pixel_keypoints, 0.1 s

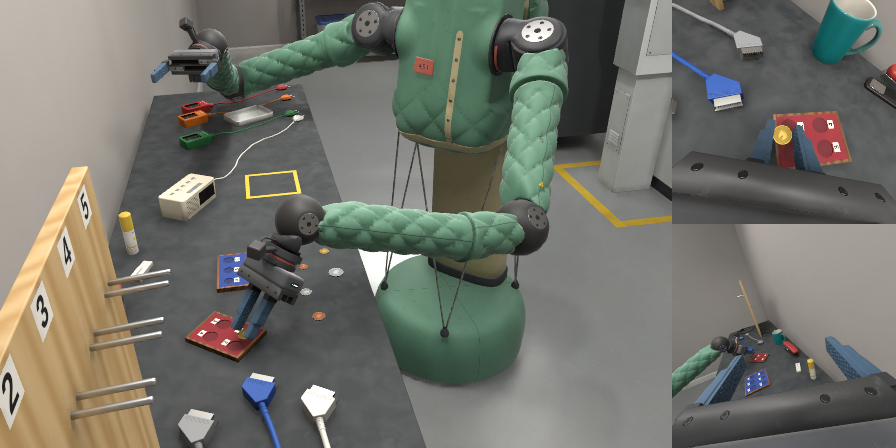R -357 -336 1441, -17 56 -81, -98 -4 18, 110. L -157 178 1083, -46 89 -3, -70 -34 63, 25. Camera 739, -3 -86 -50

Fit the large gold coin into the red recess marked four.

R362252500371279500318280500 L438561503400646501414661504
